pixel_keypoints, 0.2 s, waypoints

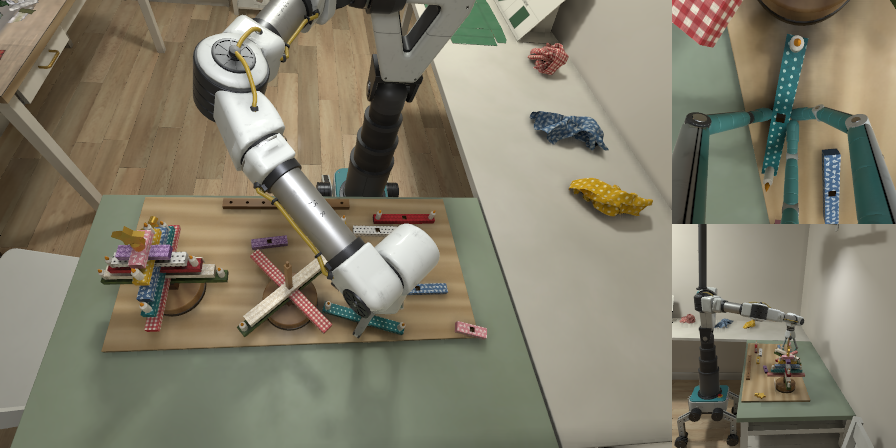R 68 199 724, -10 52 85, 54 -69 49, 21, tips 0 -23 198, 16 6 198, 6 10 192. Base. Camera 740, 9 -51 -85

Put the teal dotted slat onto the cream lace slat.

R540608500525654495533617507t500491501i508506501m479506505 B500500500
